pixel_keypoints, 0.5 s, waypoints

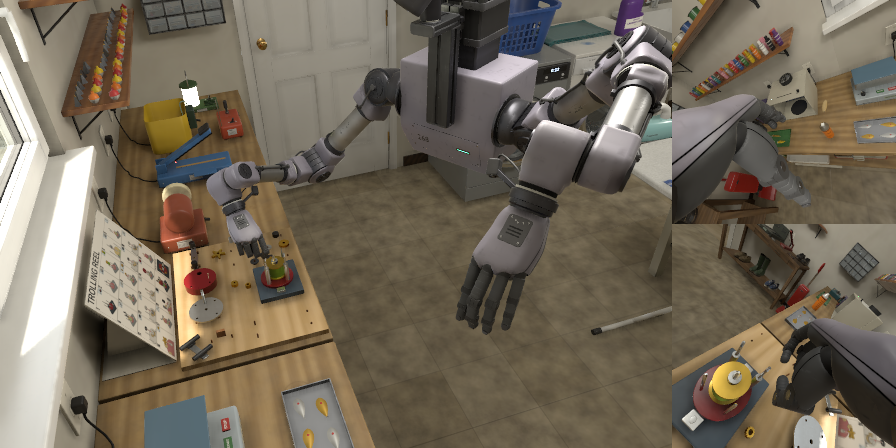R -220 90 1545, 13 83 55, 50 42 -75, 8, tips 15 30 109, 22 63 110, 5 43 74, -11 40 65, -27 38 60. L 226 103 804, 7 81 59, 69 -47 56, 96, tips 15 12 123, 26 -105 124, 5 -106 125, -16 -106 122, -40 -102 103. Base. Camera 1127, -7 -81 -59

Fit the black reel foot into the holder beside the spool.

R391508499399556502403564498t500500500i500500500m500500499r500500500l500500500 L660505500 B500500500
